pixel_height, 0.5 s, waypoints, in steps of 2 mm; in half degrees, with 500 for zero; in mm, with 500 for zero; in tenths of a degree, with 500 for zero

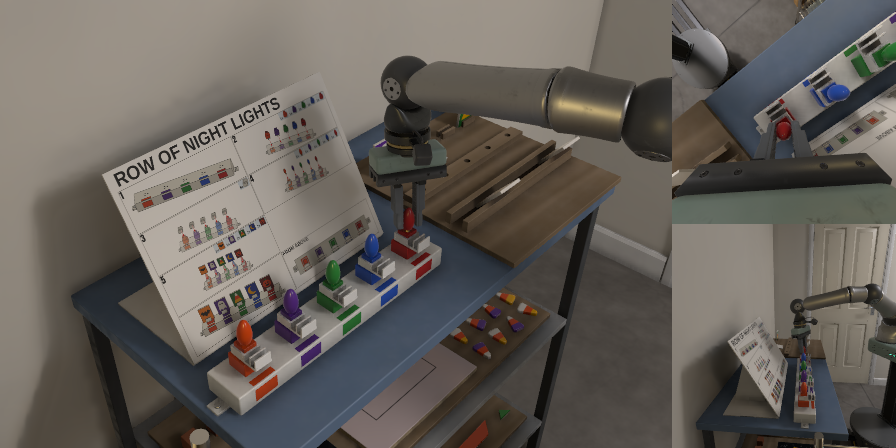R 112 741 988, 4 98 -17, -97 0 -26, 20. Base. Camera 1703, 0 61 80, 100 0 0

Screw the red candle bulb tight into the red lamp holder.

R407218481500590500495 B500500500
